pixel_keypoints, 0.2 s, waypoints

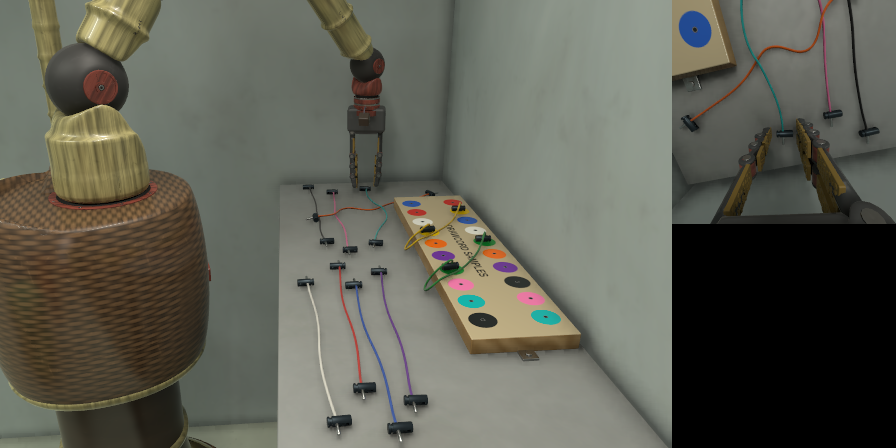R 75 -117 1455, 1 93 37, -100 -2 7, 40. Base. Camera 475, 0 -93 -37

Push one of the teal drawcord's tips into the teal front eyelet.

R529367503540437503517436503 B500500500
